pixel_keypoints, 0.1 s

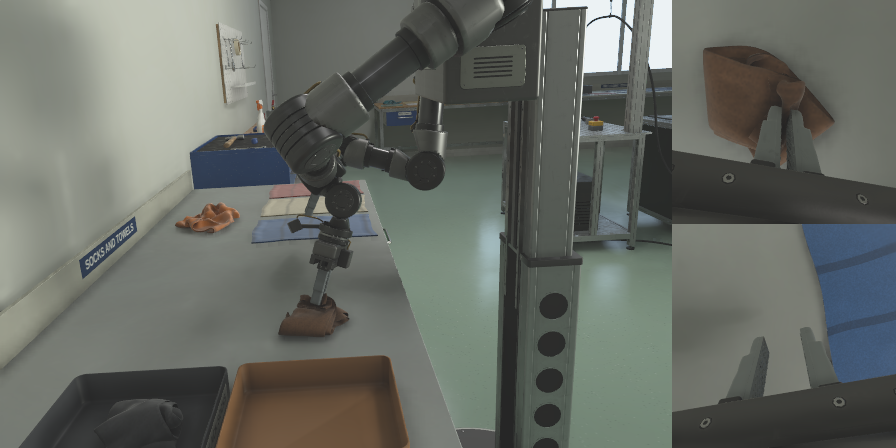R -78 -38 1610, -37 90 24, -4 -27 96, 32. L -38 152 1154, -26 96 9, 23 -3 97, 7. Base. Camera 1321, -5 -96 -27

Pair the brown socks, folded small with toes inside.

R487422500 L496526500482607501479610501
